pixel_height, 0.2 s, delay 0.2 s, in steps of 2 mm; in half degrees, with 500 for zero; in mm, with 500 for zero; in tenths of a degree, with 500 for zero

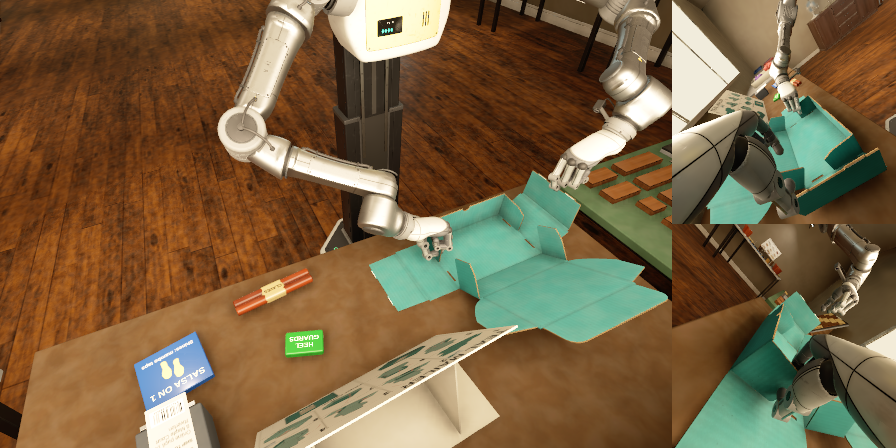R 205 763 652, 33 94 -14, 91 -27 32, 0, tips 18 42 122, 20 56 124, 7 50 67, -11 46 60. L 497 626 721, -11 99 -8, 90 14 41, 23, tips 15 -23 123, 17 -77 123, 7 -47 80, -11 -44 71. Base. Camera 1595, -5 70 71, 100 8 0

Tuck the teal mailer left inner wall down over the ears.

R438255412490498496500t500509496i502491495m500498501r500500500 L562219464503505484499t500499499i500499500m501500500r500500499 B500500500
